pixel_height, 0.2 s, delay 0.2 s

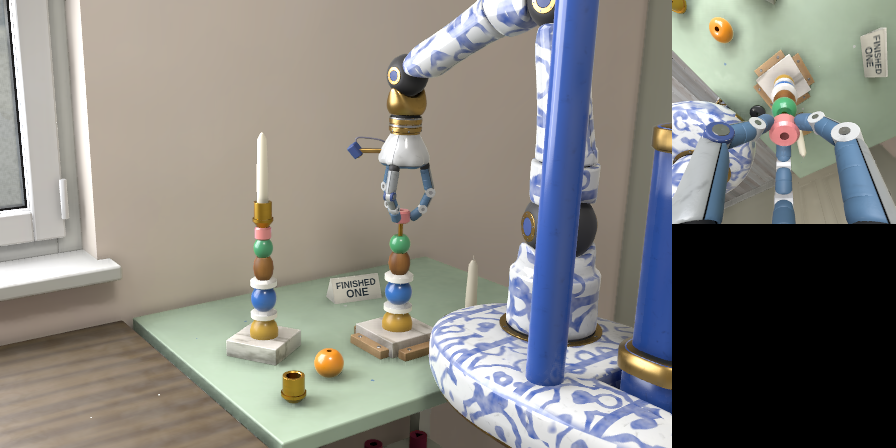R 126 355 1426, -1 100 0, 50 0 86, 27, tips 0 -21 146, 19 11 146, -19 10 146. Base. Camera 613, 0 26 97, 100 -1 0

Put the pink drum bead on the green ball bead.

R400224234501500501485t500512495i482492491m517493492 B500500500
